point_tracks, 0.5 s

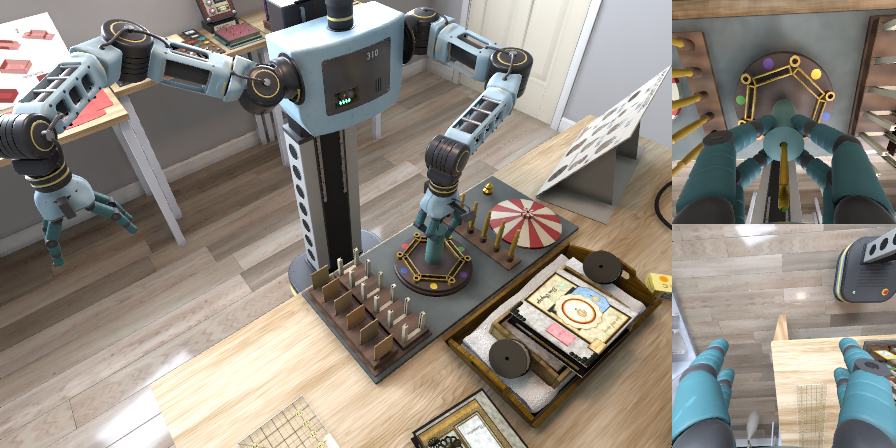R -447 25 788, 7 70 71, 84 -43 34, 112, tips 19 -66 131, 19 66 131, -19 66 131, -19 -66 131. L 235 19 1000, 7 70 71, -84 43 -34, 14, tips 19 14 130, 19 -16 130, -19 -14 130, -19 14 130. Base. Camera 870, -7 -70 -71
0: (57.5, 186.9, 0.703)
1: (54.4, 252.6, 0.766)
2: (128.0, 221.0, 0.811)
3: (0.019, -0.066, 0.131)
4: (0.019, 0.066, 0.131)
5: (-0.019, 0.066, 0.131)
6: (-0.019, -0.066, 0.131)
10: (441.0, 192.5, 0.914)
11: (430.2, 234.2, 0.994)
12: (441.2, 227.8, 1.006)
13: (0.019, 0.014, 0.130)
14: (0.019, -0.016, 0.130)
15: (-0.019, -0.014, 0.130)
16: (-0.019, 0.014, 0.130)
base: (0.000, 0.000, 0.000)

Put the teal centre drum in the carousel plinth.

0: (57.6, 186.7, 0.703)
1: (54.4, 252.5, 0.766)
2: (128.0, 220.9, 0.811)
10: (441.2, 193.4, 0.917)
11: (432.6, 233.8, 0.998)
12: (439.2, 230.0, 1.005)
13: (0.019, 0.014, 0.129)
14: (0.019, -0.013, 0.129)
15: (-0.018, -0.012, 0.129)
16: (-0.018, 0.012, 0.129)
